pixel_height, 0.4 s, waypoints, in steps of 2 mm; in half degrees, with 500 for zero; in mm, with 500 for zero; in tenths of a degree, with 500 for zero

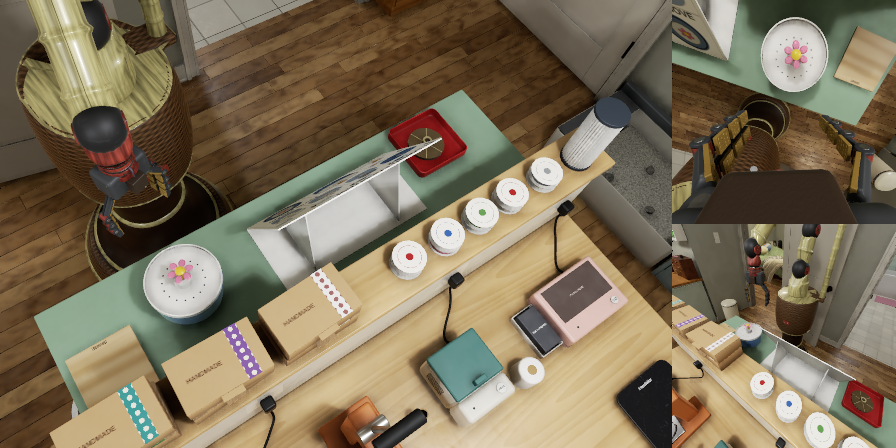R -310 1074 552, 1 100 -1, -56 0 -83, 110. Base. Camera 2114, 7 89 44, 100 -8 0

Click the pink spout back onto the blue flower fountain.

done
